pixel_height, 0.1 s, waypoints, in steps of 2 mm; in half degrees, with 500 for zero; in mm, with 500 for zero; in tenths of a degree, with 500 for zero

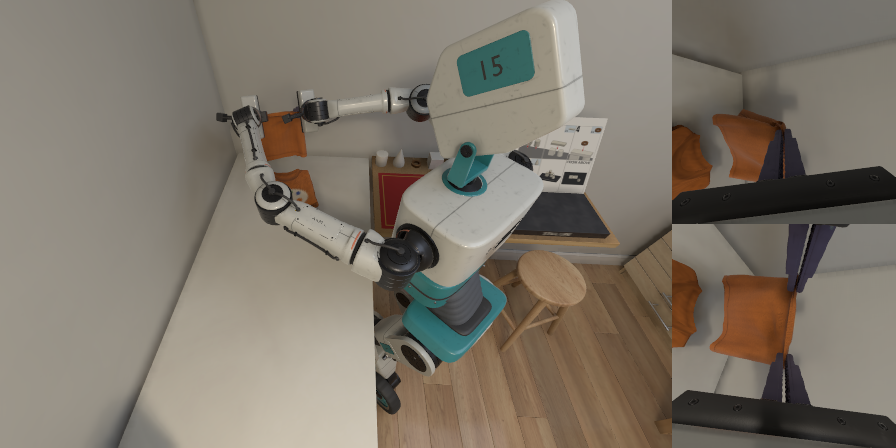R -133 604 1042, -34 49 80, -12 -87 48, 5. L -265 603 1008, -7 49 87, -12 -87 48, 4. Base. Camera 1675, 1 77 64, 100 -1 0

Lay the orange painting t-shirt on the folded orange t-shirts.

R298122513500500500499 L261125514499500500497 B500500500
